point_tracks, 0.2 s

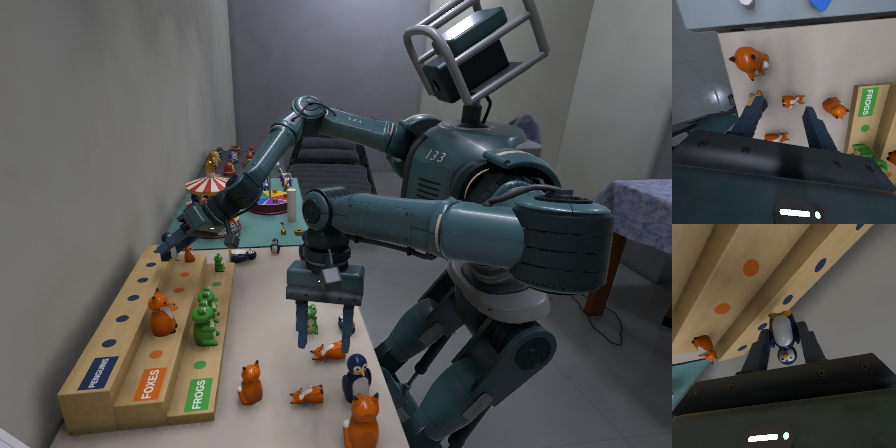R -369 55 932, -79 61 8, -17 -9 -98, 38. L -18 181 648, -4 97 23, -99 -7 13, 56. Base. Camera 558, 3 -92 -38
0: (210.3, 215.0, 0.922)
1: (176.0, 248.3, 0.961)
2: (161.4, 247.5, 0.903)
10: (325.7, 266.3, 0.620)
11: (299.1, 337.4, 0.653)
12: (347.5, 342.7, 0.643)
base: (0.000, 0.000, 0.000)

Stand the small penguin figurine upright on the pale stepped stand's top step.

0: (196.8, 220.0, 0.904)
1: (156.9, 248.1, 0.937)
2: (148.2, 253.7, 0.889)
10: (348.7, 281.6, 0.594)
11: (322.2, 359.5, 0.616)
12: (373.5, 358.3, 0.620)
